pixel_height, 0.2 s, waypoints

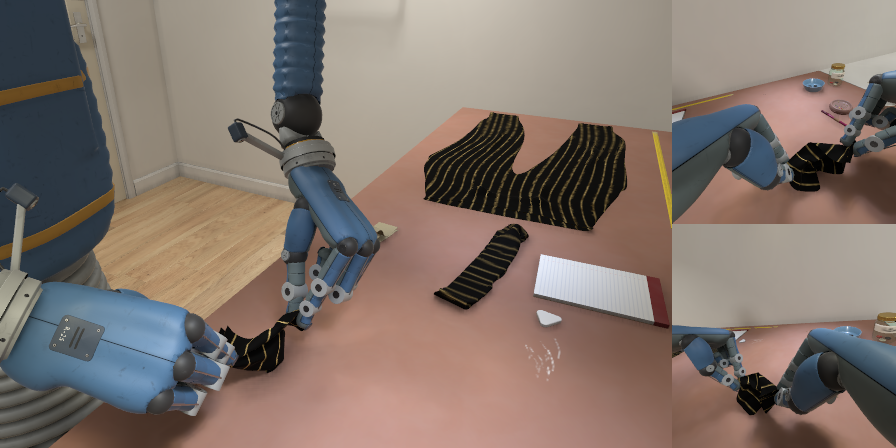R -150 429 467, 36 75 56, 88 -8 -46, 0, tips 26 60 199, 30 84 201, 11 72 101, -19 69 90. L -46 456 594, -30 90 -31, -80 -5 60, 0, tips 27 -60 199, 32 -83 200, 11 -72 101, -18 -69 90. Camera 521, 0 46 89, 100 0 0

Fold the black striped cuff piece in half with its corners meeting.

R218382047507500498500t502522494i504481494m500500500r500500500 L310310060512502498500t501481494i502515495m500500500r500500500
